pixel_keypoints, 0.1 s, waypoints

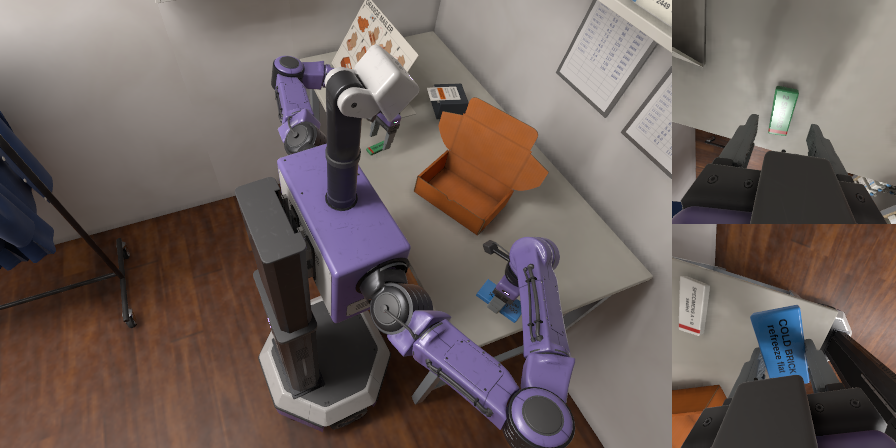R 409 185 1030, -1 57 82, -67 61 -43, 54. L 157 -299 1468, -13 63 77, 54 69 -48, 67. Base. Camera 1086, 1 -57 -82

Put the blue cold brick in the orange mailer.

R680577499669596497656623502 L550331500550385501536362501 B500500500
